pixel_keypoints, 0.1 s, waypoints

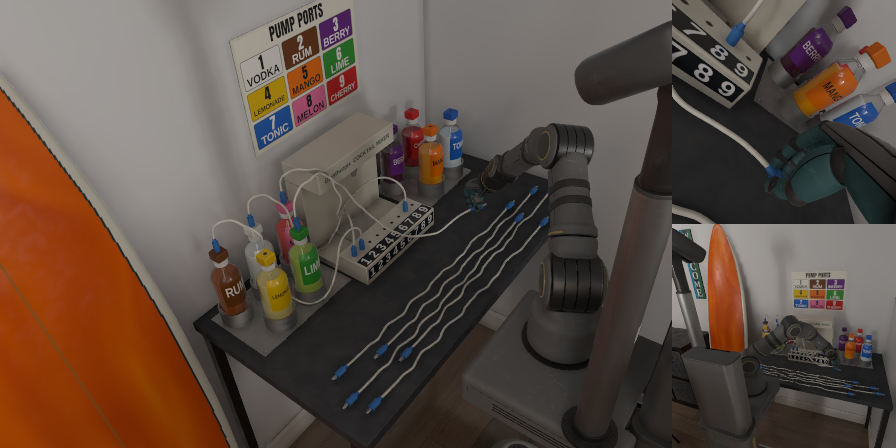R 391 -49 1624, 17 74 65, -43 -54 72, 8, tips 13 29 105, 20 49 105, 5 50 106. Base. Camera 1072, -11 -78 -62

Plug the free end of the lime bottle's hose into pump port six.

R636395480636451485632445481t502521492i498490496m499489495 B500500500
